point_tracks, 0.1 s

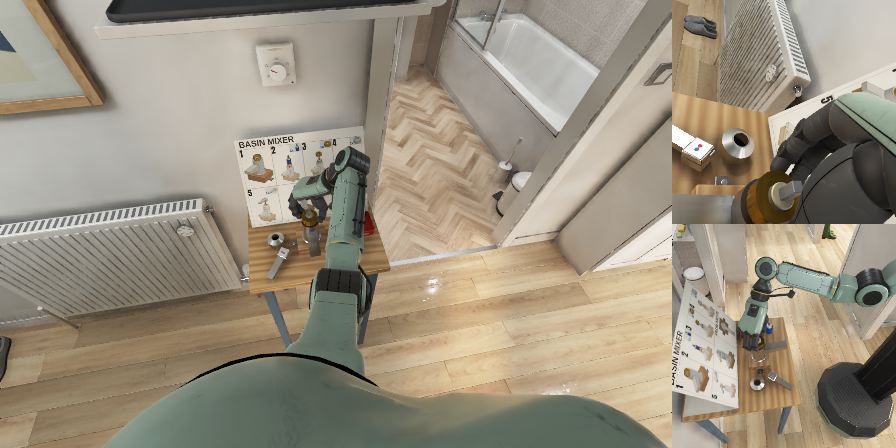R -81 -28 981, 0 61 80, -93 -28 22, 46, tips 20 23 149, 31 88 150, 8 88 150, -13 52 67. Camera 1758, 0 -60 -80
0: (305.8, 186.8, 0.885)
1: (318.7, 216.9, 0.973)
2: (299.0, 210.9, 0.988)
3: (0.020, 0.023, 0.149)
4: (0.031, 0.088, 0.150)
5: (0.008, 0.088, 0.150)
6: (-0.013, 0.052, 0.067)

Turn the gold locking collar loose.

0: (305.8, 186.8, 0.884)
1: (317.8, 219.8, 0.965)
2: (300.0, 208.3, 0.993)
3: (0.020, 0.019, 0.149)
4: (0.031, 0.093, 0.150)
5: (0.008, 0.093, 0.150)
6: (-0.013, 0.051, 0.069)
